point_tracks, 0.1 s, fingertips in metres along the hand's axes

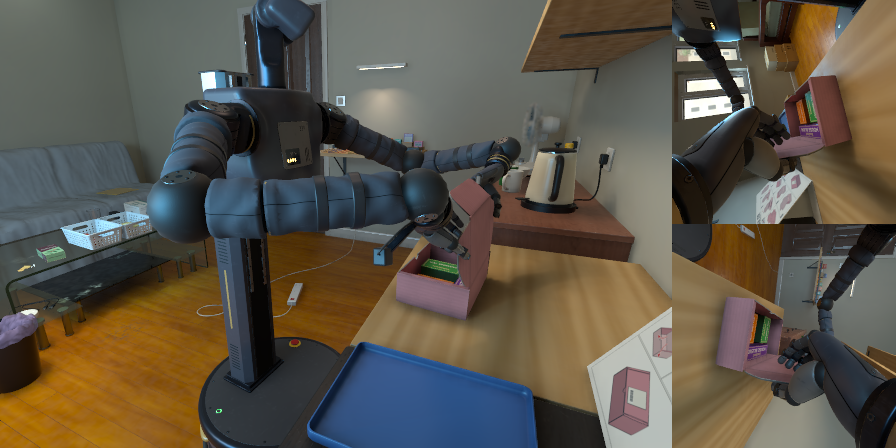R 224 47 645, 74 54 39, -26 -30 92, 29, tips 15 25 124, 21 68 126, 4 68 125, -13 69 122, -28 71 109. L 379 -27 868, 6 85 -52, 100 -3 5, 28, tips 15 -25 124, 21 -69 125, 4 -68 125, -12 -69 121, -27 -71 109. Base. Camera 1154, -1 -95 -31
0: (413.1, 212.6, 0.598)
1: (463.1, 253.4, 0.622)
2: (448.0, 243.8, 0.667)
3 thumb: (0.015, 0.025, 0.124)
4 index: (0.021, 0.068, 0.126)
5 middle: (0.004, 0.068, 0.125)
6 ring: (-0.013, 0.069, 0.122)
7 little: (-0.028, 0.071, 0.109)
10: (473.7, 174.7, 0.930)
11: (495.6, 211.8, 0.869)
12: (476.9, 212.4, 0.867)
13 thumb: (0.015, -0.025, 0.124)
14 index: (0.021, -0.069, 0.125)
15 middle: (0.004, -0.068, 0.125)
16 ring: (-0.012, -0.069, 0.121)
17 little: (-0.027, -0.071, 0.109)
base: (0.000, 0.000, 0.000)

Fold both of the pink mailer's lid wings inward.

0: (405.7, 211.5, 0.620)
1: (457.7, 253.5, 0.628)
2: (447.3, 243.4, 0.674)
3 thumb: (0.015, 0.024, 0.124)
4 index: (0.021, 0.069, 0.125)
6 ring: (-0.012, 0.070, 0.121)
10: (462.6, 176.5, 0.932)
11: (490.2, 211.9, 0.877)
12: (474.1, 213.4, 0.863)
16 ring: (-0.012, -0.068, 0.121)
